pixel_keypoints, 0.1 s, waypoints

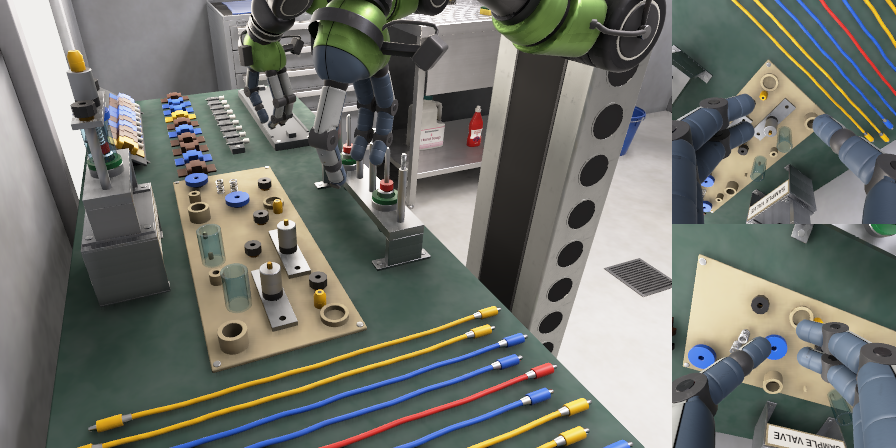R -121 -197 917, 4 85 53, 73 34 -60, 19, tips 0 -19 146, 12 18 147, -12 17 146. L 17 -66 512, 2 84 54, -52 47 -71, 44, tips 0 31 146, 12 -31 147, -12 -30 147. Base. Camera 478, -2 -85 -53

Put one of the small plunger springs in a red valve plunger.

R414253511418347511427354511t500500499i500500499m500500500 L505255506491450507520415501t500500500i500500500m500501500 B501500500
